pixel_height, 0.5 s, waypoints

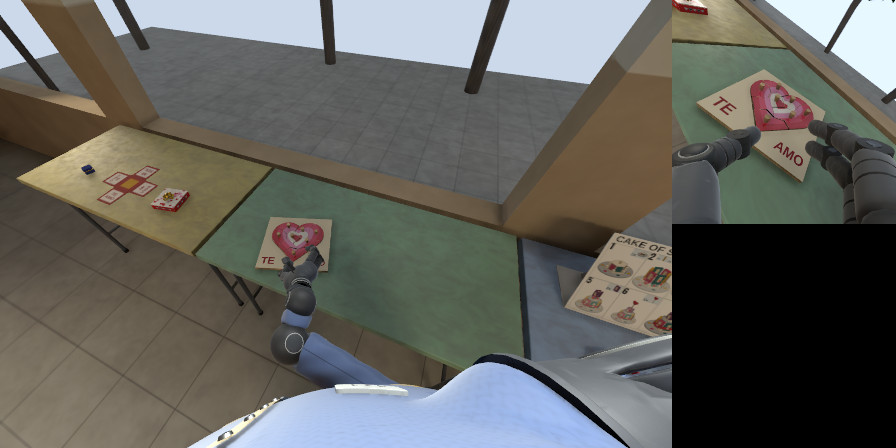R -127 745 466, -14 54 83, 87 -33 37, 60, tips 0 -42 177, 15 41 178, -15 40 178. Base. Head -10 50. Camera 881, 0 77 64, 100 0 0

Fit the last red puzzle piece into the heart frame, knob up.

R306268135500498500501t500499500i500500500m500501500 B500500500
